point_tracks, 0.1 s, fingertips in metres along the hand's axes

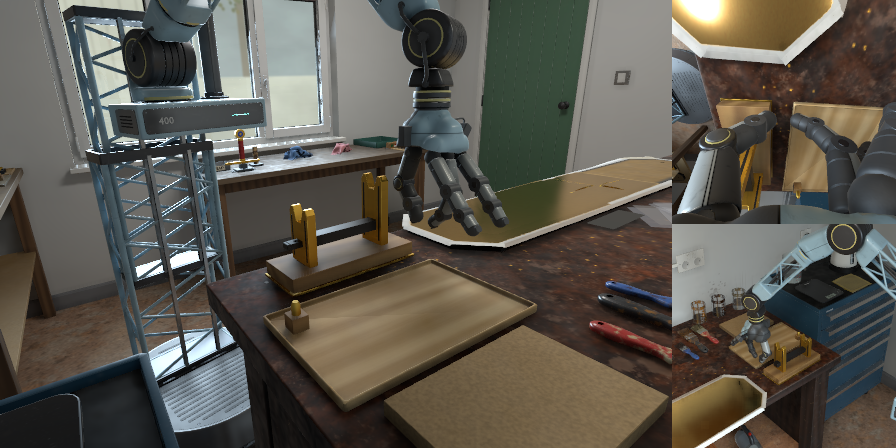R 157 -18 710, 1 96 28, 56 23 -79, 18, tips 0 -23 175, 30 125 157, 0 19 177, -30 121 160. Camera 1203, -4 -95 -32
0: (428.6, 142.9, 0.676)
1: (417.2, 210.4, 0.725)
2: (433.3, 214.9, 0.695)
3 thumb: (0.000, -0.023, 0.175)
4 index: (0.030, 0.125, 0.157)
5 middle: (0.000, 0.019, 0.177)
6 ring: (-0.030, 0.121, 0.160)

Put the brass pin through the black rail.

0: (437.0, 145.6, 0.631)
1: (426.7, 217.8, 0.678)
2: (441.7, 222.0, 0.652)
3 thumb: (0.000, -0.023, 0.176)
4 index: (0.030, 0.126, 0.157)
5 middle: (0.000, 0.021, 0.178)
6 ring: (-0.030, 0.124, 0.157)
